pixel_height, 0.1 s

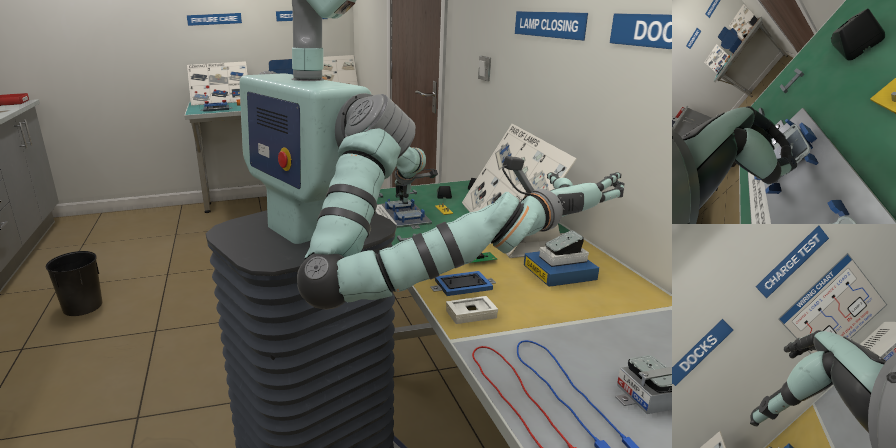R 401 290 861, 42 -5 91, 90 -5 -42, 81, tips 13 -10 103, 18 89 104, 3 90 105. L 198 632 1681, 0 100 0, 25 0 -97, 0, tips 15 -34 90, 16 -42 91, 5 -36 54. Base. Camera 652, -2 38 92, 100 4 0

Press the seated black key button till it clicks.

R583177362 L402200028500500500500t501496498i501504498m500499498 B500500500
